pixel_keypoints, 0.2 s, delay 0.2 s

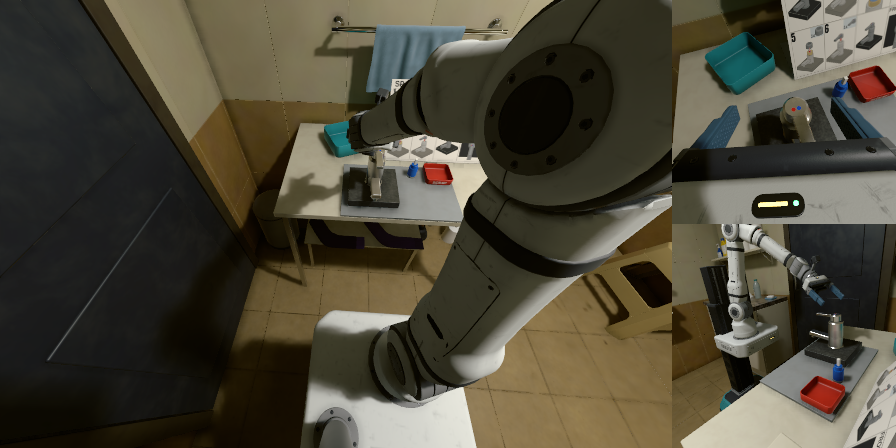R 114 -250 665, 23 -28 93, 96 23 -16, 110. Base. Camera 622, 0 -60 -80

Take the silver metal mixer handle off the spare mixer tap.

R538382585528381565554388576 B500500500
